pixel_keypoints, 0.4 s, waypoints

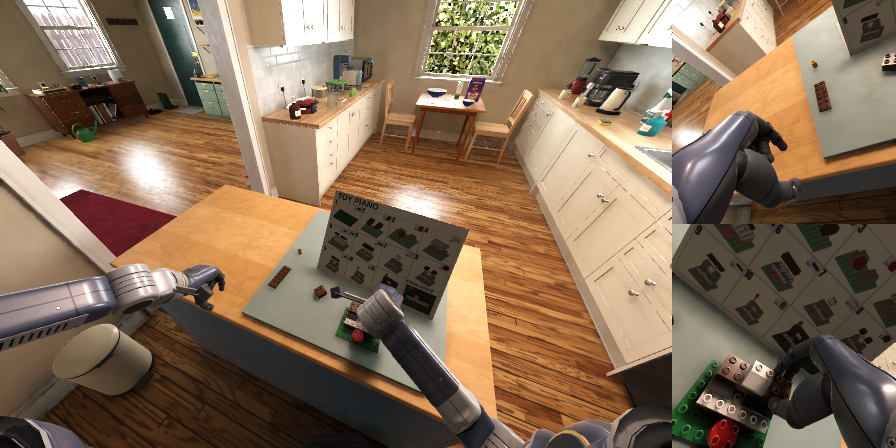R 117 250 643, 0 75 67, 42 -61 68, 25, tips 15 26 124, 26 65 125, 8 66 125, -10 43 56, -22 42 51. L -324 195 603, -1 75 66, -12 65 -75, 25, tips 14 -19 124, 15 -75 125, 6 -43 74, -10 -41 66, -21 -40 59. Base. Camera 1555, 0 -75 -66

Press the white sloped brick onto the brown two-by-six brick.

R544597515537638519540625504t506543480i495478491m498480491r500500500l500500500 L362565501374619496385593506t500500500i500501500m500500500r500500500l500500500 B500500500
